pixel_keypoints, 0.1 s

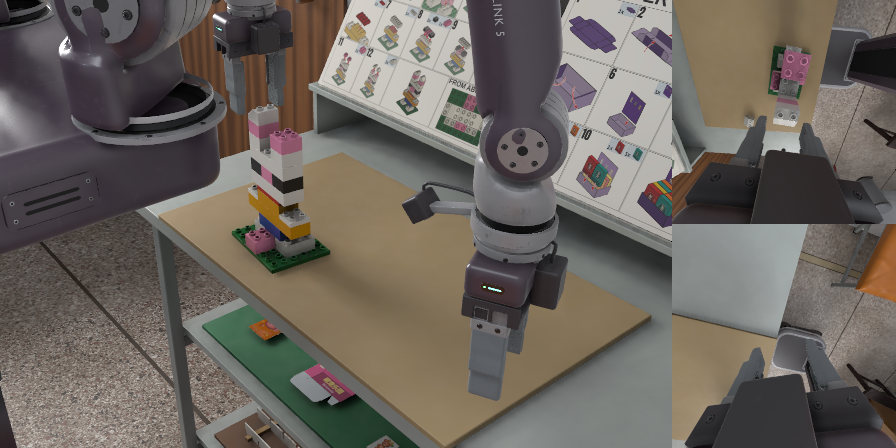R 145 123 746, 0 87 50, -44 45 -78, 60. L -110 -173 1145, 1 87 50, -85 27 -46, 48. Base. Camera 639, -1 -87 -50

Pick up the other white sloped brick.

R672532500 L409188536393319535435306533 B500500500
